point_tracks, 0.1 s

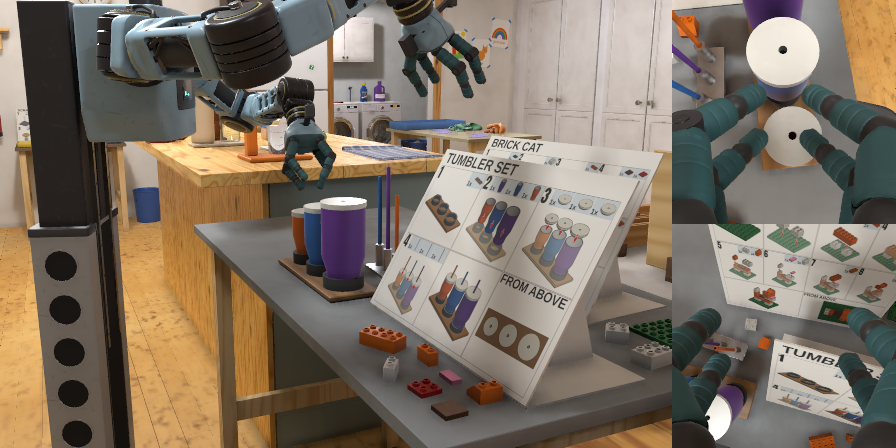R 192 -237 1134, 47 70 54, 62 16 -76, 84, tips 19 -50 131, 19 51 131, -19 50 131, -19 -50 131. L -49 -93 1373, 18 88 -45, -96 6 -26, 23, tips 18 20 131, 19 -20 131, -19 -20 131, -19 20 131. Base. Camera 386, -1 -98 -21
0: (419.6, 21.4, 1.070)
1: (426.0, 82.4, 1.174)
2: (472.6, 82.5, 1.094)
3: (0.019, -0.050, 0.131)
4: (0.019, 0.051, 0.131)
5: (-0.019, 0.050, 0.131)
6: (-0.019, -0.050, 0.131)
10: (301.7, 129.8, 1.426)
11: (300.5, 178.2, 1.367)
12: (321.1, 177.2, 1.378)
13: (0.018, 0.020, 0.131)
14: (0.019, -0.020, 0.131)
15: (-0.019, -0.020, 0.131)
16: (-0.019, 0.020, 0.131)
base: (0.000, 0.000, 0.000)

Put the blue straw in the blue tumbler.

0: (419.9, 21.6, 1.070)
1: (426.2, 82.7, 1.174)
2: (473.1, 82.8, 1.094)
5: (-0.019, 0.051, 0.131)
6: (-0.019, -0.051, 0.131)
10: (312.7, 120.1, 1.425)
11: (318.1, 167.7, 1.366)
12: (337.4, 166.4, 1.383)
13: (0.018, 0.019, 0.131)
15: (-0.019, -0.019, 0.131)
